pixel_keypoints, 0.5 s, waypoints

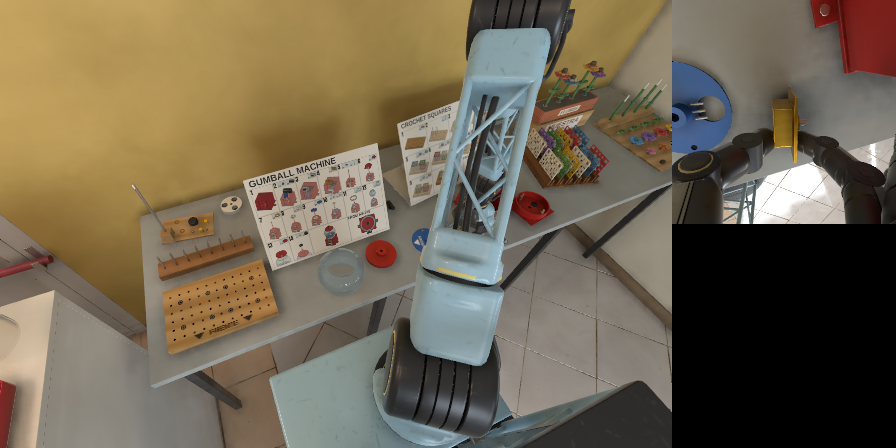R 417 45 1071, 10 60 79, 99 -10 -5, 15, tips 0 -20 175, 30 116 164, 0 18 177, -30 117 164. Base. Camera 920, 0 -60 -80

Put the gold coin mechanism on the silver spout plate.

R638472471625509473632508473t500522490i500493505m500467483r500487509 B500500500
